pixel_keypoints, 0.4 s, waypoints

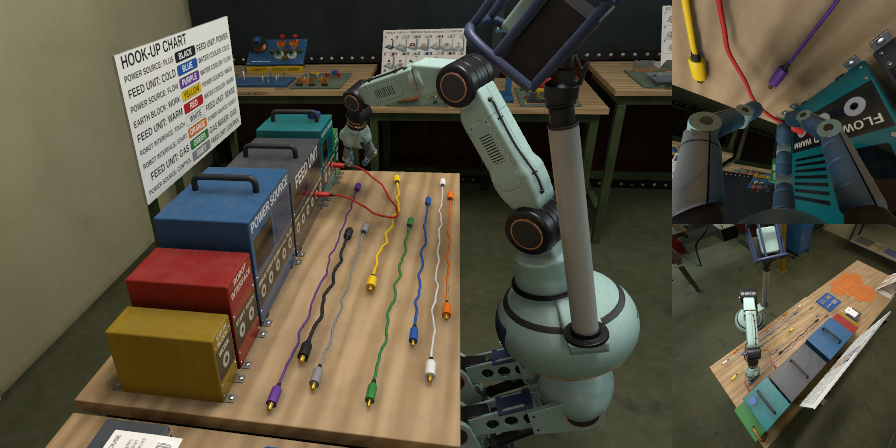R 52 -198 1717, -5 61 79, -99 -12 3, 21, tips 0 -36 146, 9 5 147, -8 5 146. Base. Camera 719, -5 -89 -46

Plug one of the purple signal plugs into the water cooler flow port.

R519376515524418513509414516t500500500i500500500m500500500 B500500500
